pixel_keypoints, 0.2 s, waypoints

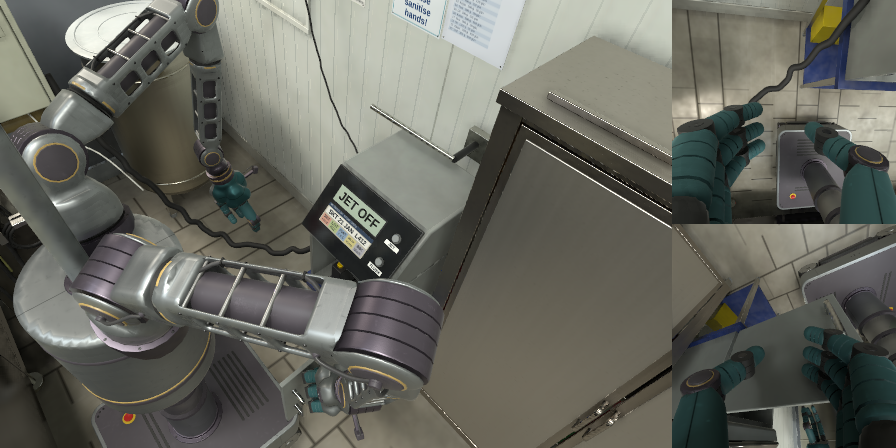R 3 438 1256, -14 26 95, -96 21 -20, 66, tips 0 -49 232, 37 45 235, 0 46 235, -37 45 235. L -330 -19 1676, 19 59 78, 65 51 -55, 71, tips 0 51 232, 37 -48 235, 0 -48 235, -37 -48 235. Camera 2083, 3 -64 -77

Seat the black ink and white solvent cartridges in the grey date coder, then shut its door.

R494728511504715511474724514t500500500i500500500m500500500r500501500 L399460500419501498403481502t500500500i500499500m500500500r500499500
